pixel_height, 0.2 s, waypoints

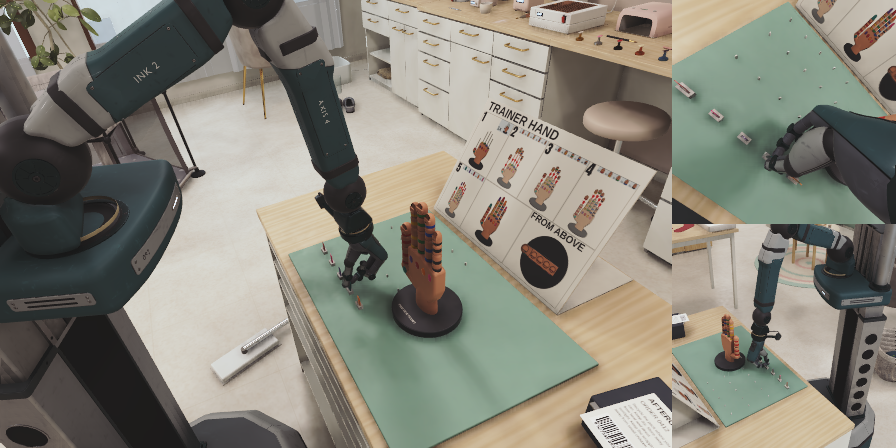R -38 655 694, -44 88 -17, 82 47 33, 0, tips 20 31 126, 21 42 117, 5 40 64. Base. Camera 685, -7 58 81, 99 12 0

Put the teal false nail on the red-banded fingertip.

R354277043500500500501t501508498i499497498m500500500 B500500500
